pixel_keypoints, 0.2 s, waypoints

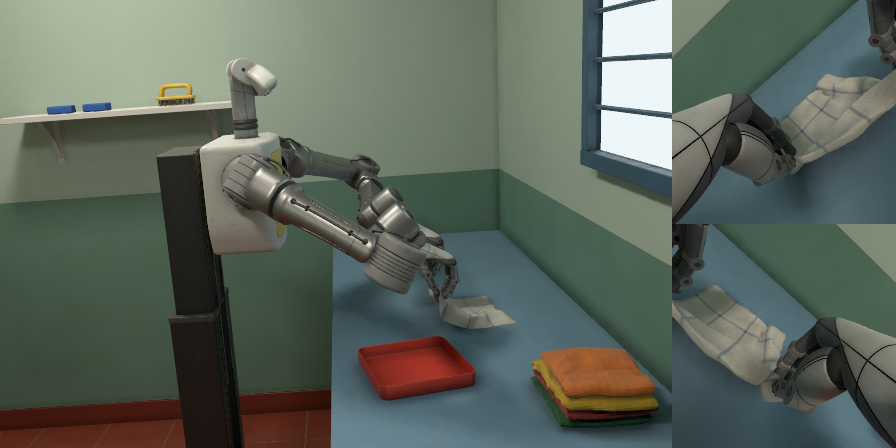R 272 178 1730, 7 97 22, 99 -10 12, 0, tips 18 46 132, 25 62 135, 7 61 135, -11 57 131. L 272 136 1918, 7 97 22, -99 5 11, 0, tips 18 -48 132, 25 -61 135, 6 -58 134, -11 -55 131. Base. Camera 1482, -7 -97 -22

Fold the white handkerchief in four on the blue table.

R595539501593605501600604501t500510496i499493497m500496498r500500500 L585513501583573501590573501t500490496i498509497m500503499r500500500 B500500500
